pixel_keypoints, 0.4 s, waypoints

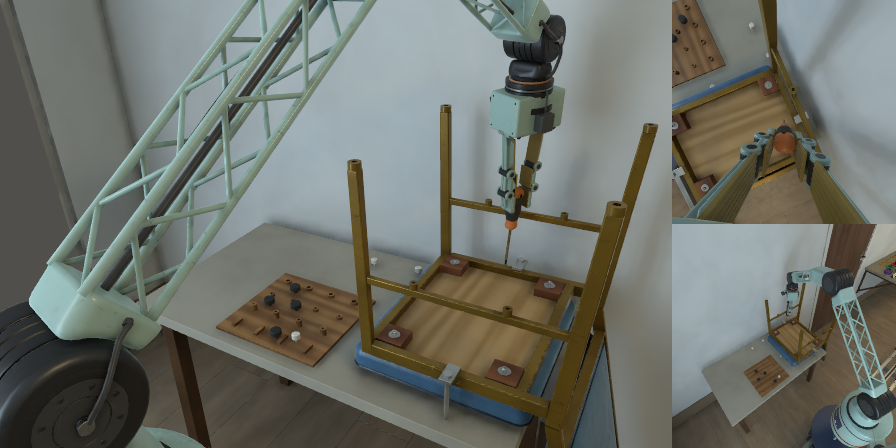R 392 -57 1187, 7 86 51, 90 -28 34, 32. Base. Camera 803, -6 -89 -44

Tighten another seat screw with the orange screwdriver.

R709390478703470480704464477 B500500500
